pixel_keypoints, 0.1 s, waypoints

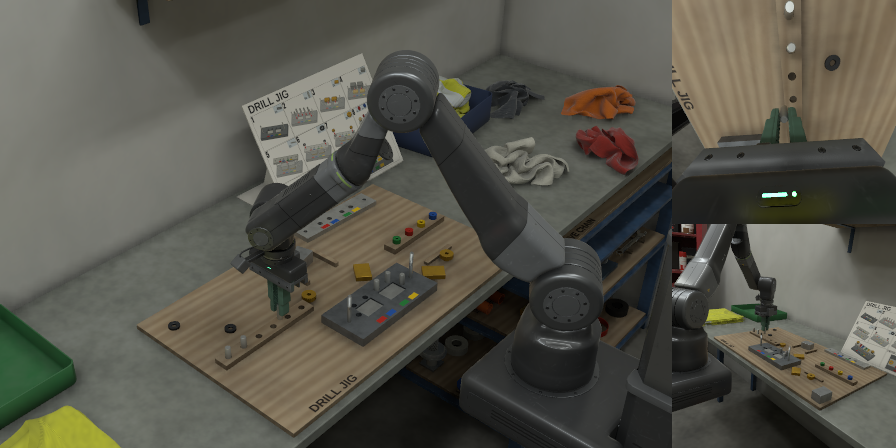R -109 159 1726, 0 84 55, -75 -36 56, 12. Base. Camera 1163, 0 -84 -55

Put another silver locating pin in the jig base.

R475525514480602515472596511 B500500500
